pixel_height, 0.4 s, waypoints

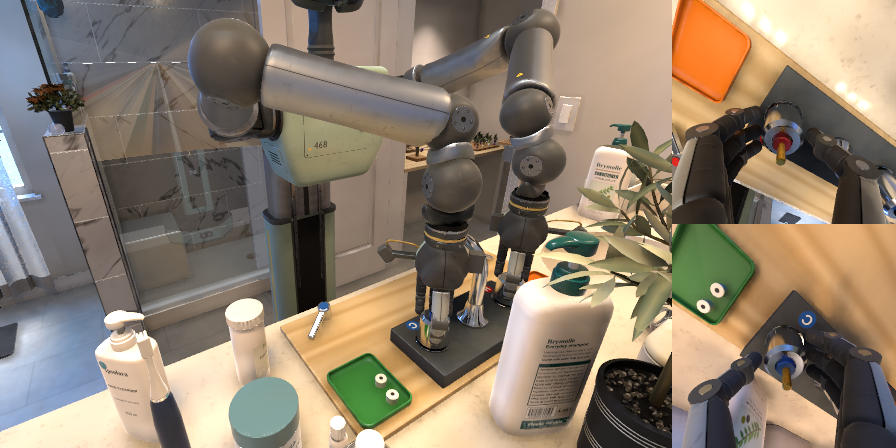R 155 383 457, 1 100 1, 20 -1 98, 51, tips 0 -35 145, 23 33 147, 0 34 147, -23 34 147. L 326 382 565, 1 100 2, -46 3 -89, 51, tips 0 35 145, 23 -33 146, 0 -34 146, -23 -33 147. Base. Camera 467, -1 41 91, 100 1 0

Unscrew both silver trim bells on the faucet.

R433319084501601500500t500500500i500500500m500500500r500500500 L509280085501601500500t500500500i500500500m500500500r500500500 B500500500
